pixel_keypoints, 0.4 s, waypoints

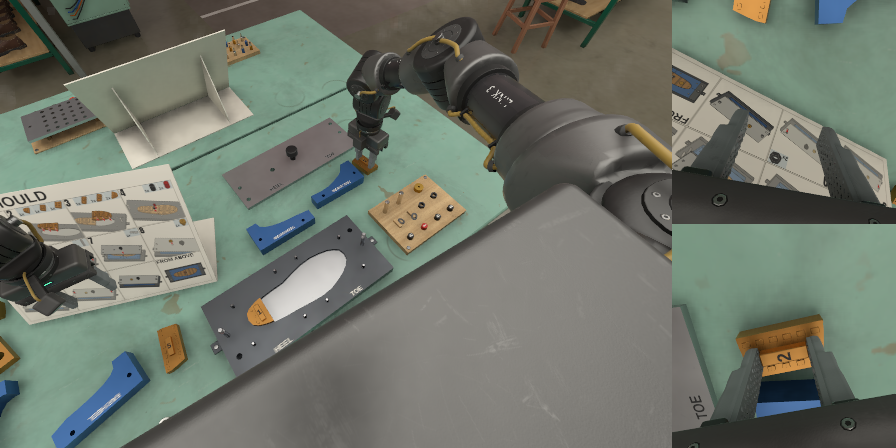R 88 -194 915, 0 51 86, 71 60 -36, 39. L -473 132 584, 0 51 86, -86 44 -26, 60. Base. Head -31 59. Camera 1516, 0 -51 -86

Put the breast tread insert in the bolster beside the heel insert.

R530343447525391445529396461 L203565500 B500500500
